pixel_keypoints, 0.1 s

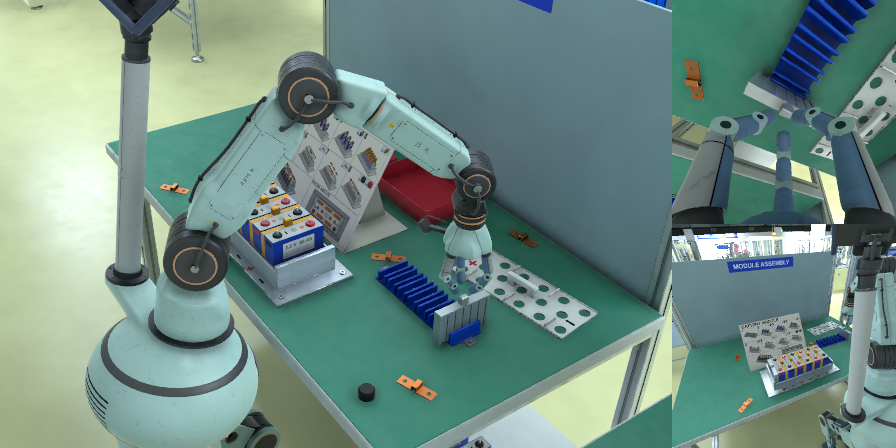R 253 120 1647, 1 83 56, 84 -31 45, 22, tips 0 -19 147, 17 10 146, -17 9 146. Base. Camera 1153, 0 -83 -56

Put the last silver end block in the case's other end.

R630516501616596501634584502t500500500i500500500m500500500 B500500500
